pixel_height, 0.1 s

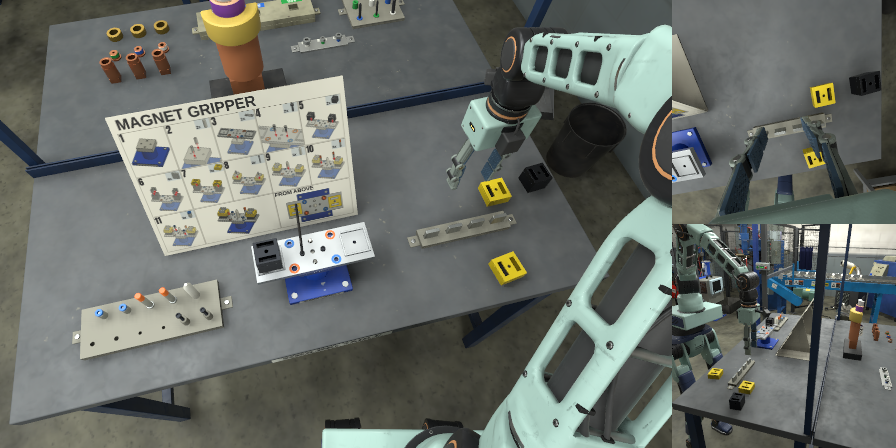R 258 675 452, -1 100 -1, 96 1 28, 61. Base. Camera 824, 0 89 46, 100 0 0

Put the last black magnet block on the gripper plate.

R496165142501499499500
